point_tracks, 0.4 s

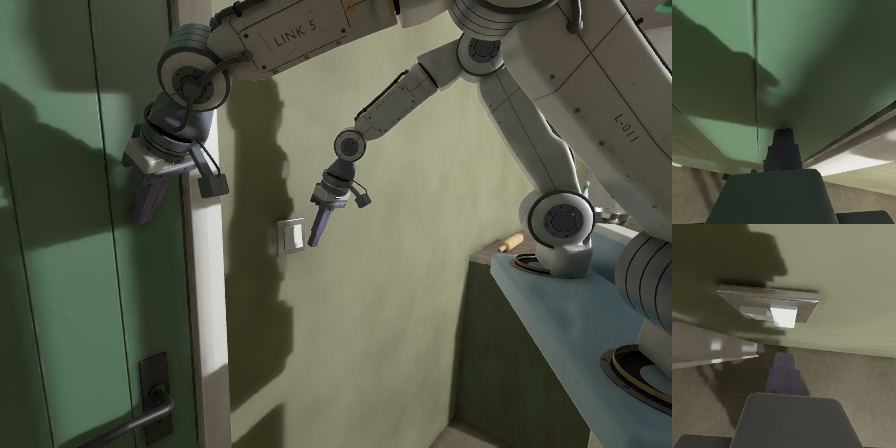R -53 40 854, -35 85 39, 65 -7 75, 0. L -272 -14 508, -55 58 60, 47 -37 80, 0. Camera 1399, 2 -98 -20
0: (329.9, 195.1, 0.808)
1: (309.6, 240.5, 0.847)
2: (315.5, 239.6, 0.862)
10: (164.6, 153.2, 0.437)
11: (147.9, 210.4, 0.516)
12: (135.1, 215.3, 0.500)

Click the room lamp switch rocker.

0: (333.1, 191.9, 0.805)
1: (313.0, 238.2, 0.841)
2: (318.8, 237.2, 0.857)
10: (164.6, 154.1, 0.437)
11: (152.5, 209.4, 0.523)
12: (130.1, 218.1, 0.495)
